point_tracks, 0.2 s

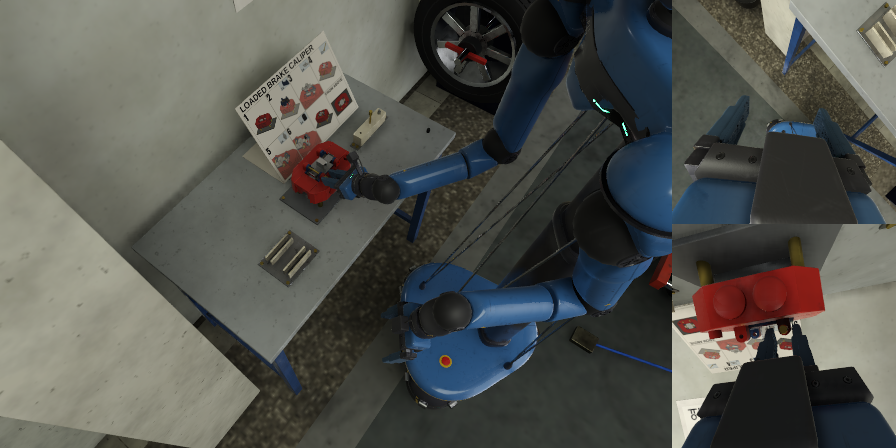R -19 -139 1371, -68 -21 70, -61 70 -38, 24. L 125 266 1073, -46 42 78, 1 -88 48, 94. Base. Camera 1274, -2 -48 -88
0: (357.3, 182.7, 1.287)
1: (333.1, 171.9, 1.380)
2: (324.2, 181.6, 1.363)
10: (419.1, 323.5, 0.980)
11: (387.1, 312.5, 1.101)
12: (389.1, 360.9, 1.046)
base: (0.000, 0.000, 0.000)

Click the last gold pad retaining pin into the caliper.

0: (360.4, 176.3, 1.273)
1: (337.9, 166.8, 1.371)
2: (327.2, 177.0, 1.351)
10: (419.5, 323.6, 0.979)
11: (387.4, 312.6, 1.100)
12: (389.4, 361.0, 1.046)
